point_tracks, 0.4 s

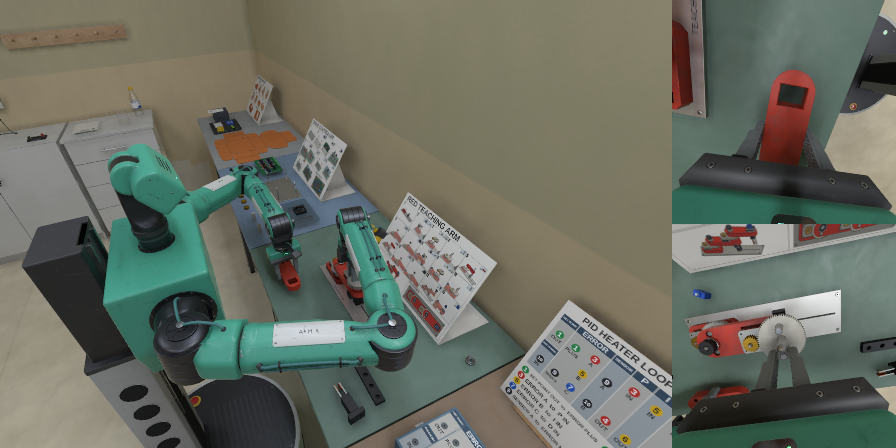R 53 159 1106, 4 82 57, 41 51 -76, 18. L -173 174 1270, 5 81 58, -90 29 -33, 54. Base. Camera 1713, -4 -81 -58
0: (351.4, 243.8, 1.037)
1: (349.4, 270.3, 1.120)
2: (354.8, 277.8, 1.092)
10: (282.0, 245.6, 1.200)
11: (276.8, 275.1, 1.258)
12: (296.3, 268.1, 1.282)
base: (0.000, 0.000, 0.000)

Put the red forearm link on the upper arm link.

0: (357.4, 234.7, 0.979)
1: (354.5, 260.9, 1.072)
2: (360.4, 273.7, 1.025)
10: (292.0, 243.6, 1.115)
11: (287.3, 274.8, 1.175)
12: (305.3, 268.4, 1.196)
base: (0.000, 0.000, 0.001)
